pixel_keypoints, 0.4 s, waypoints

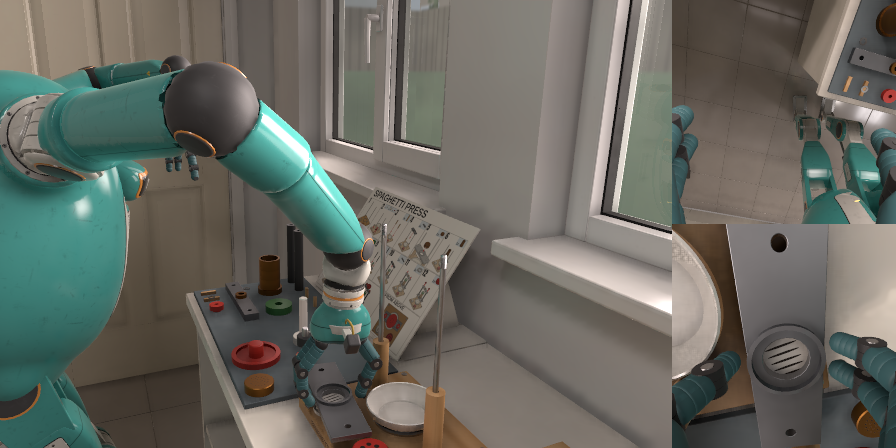R -1 254 838, -8 96 26, -96 0 -27, 66, tips 0 -41 145, 12 41 146, -12 42 147. L -376 -134 1358, -1 97 26, 57 22 -79, 126, tips 0 75 145, 12 -74 147, -12 -74 147. Base. Camera 521, 1 -96 -27

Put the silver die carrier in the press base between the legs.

R500636507524739508468747508t500498501i500501501m500501500 L344344500 B500500500
